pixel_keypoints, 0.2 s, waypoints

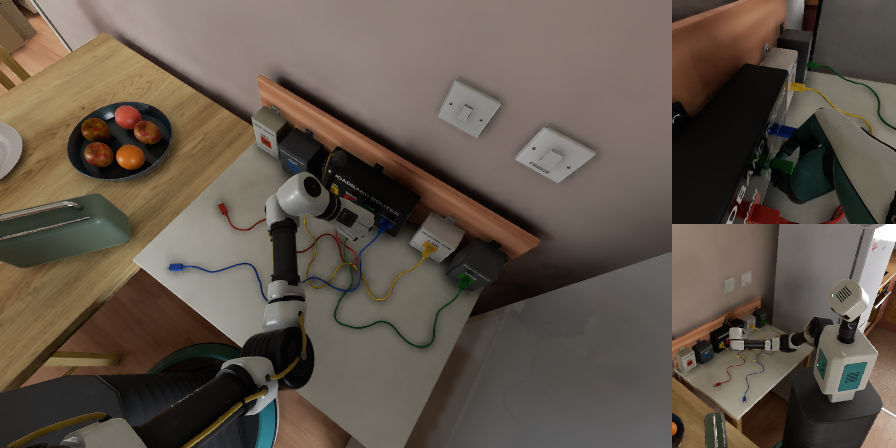R 76 -23 816, 28 -5 96, 79 58 -20, 4, tips 13 32 123, 16 56 126, 6 45 63, -10 43 56, -22 42 51. Base. Camera 787, 7 -41 -91

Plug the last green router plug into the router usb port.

R519480509527476507532481509t507528488i508465479m500500500r500500500l501500500
